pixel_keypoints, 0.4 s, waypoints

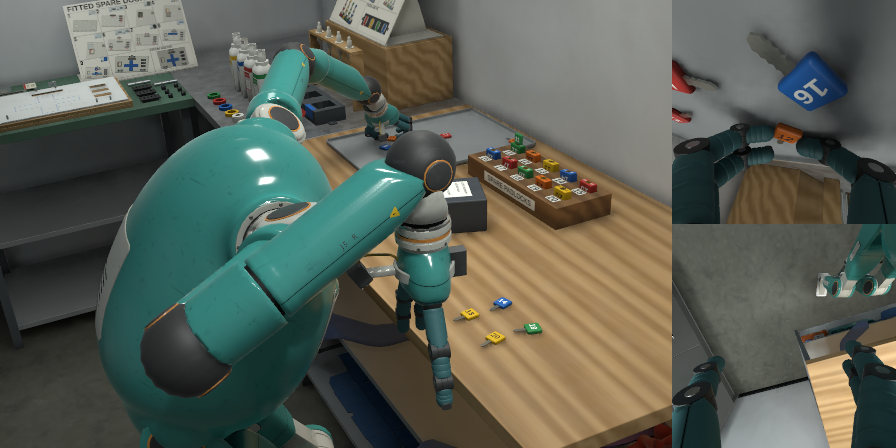R 104 149 949, 8 89 45, -15 -43 89, 126, tips 0 -75 146, 12 74 147, -12 74 147. L 157 -238 2257, 34 40 85, -94 14 31, 20, tips 0 20 129, 12 -17 130, -12 -17 130. Base. Camera 818, -8 -89 -45

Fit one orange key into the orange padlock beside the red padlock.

R587557499 L543330498550366498561362499t500499500i500503499m500501500 B500500500
